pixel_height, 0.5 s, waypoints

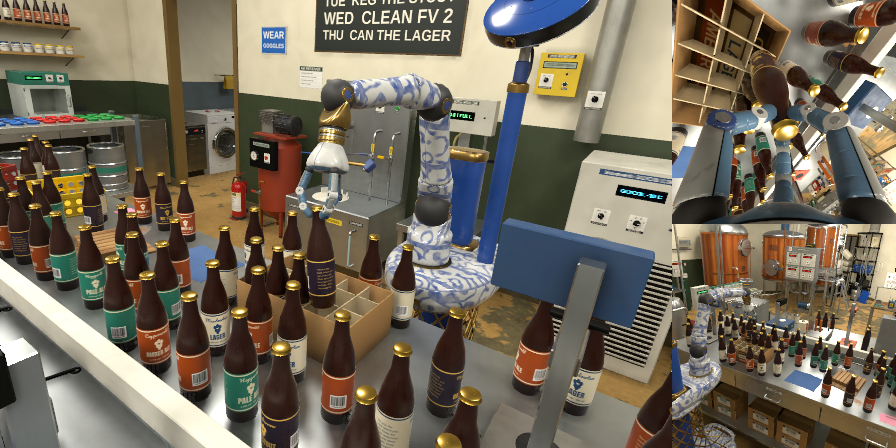R -17 292 864, -10 94 -32, -58 -31 -75, 20, tips 0 -18 144, 12 6 145, -20 10 146. Base. Camera 632, 2 34 94, 100 -5 0

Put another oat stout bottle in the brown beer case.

R319215332500500500485t500520489i465493475m537479470 B500500500
